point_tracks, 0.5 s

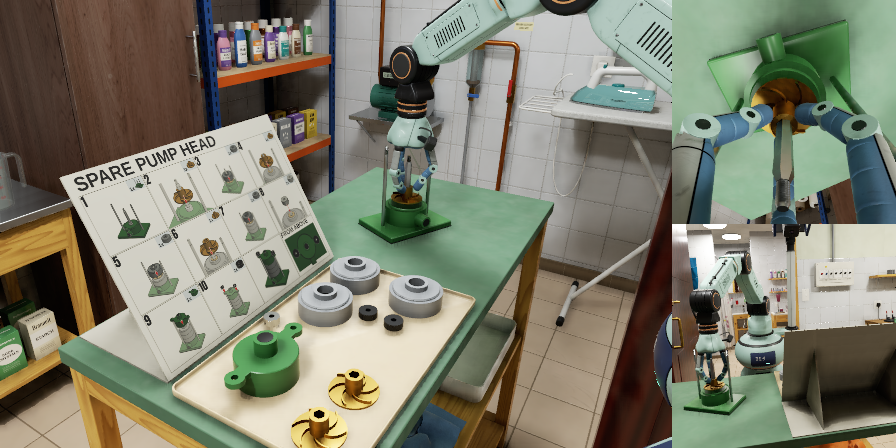R 154 -86 1145, 0 90 43, -98 -8 19, 23, tips 0 -20 146, 17 10 147, -17 9 146. Base. Camera 1296, 1 -91 -42
0: (409.8, 128.4, 1.094)
1: (416.8, 183.8, 1.141)
2: (396.7, 182.3, 1.149)
3: (0.000, -0.020, 0.146)
4: (0.017, 0.010, 0.147)
5: (-0.017, 0.009, 0.146)
base: (0.000, 0.000, 0.000)

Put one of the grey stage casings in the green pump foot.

0: (412.2, 96.8, 1.067)
1: (439.0, 154.2, 1.120)
2: (377.7, 154.7, 1.114)
3: (0.000, -0.063, 0.146)
4: (0.054, 0.032, 0.147)
5: (-0.055, 0.031, 0.146)
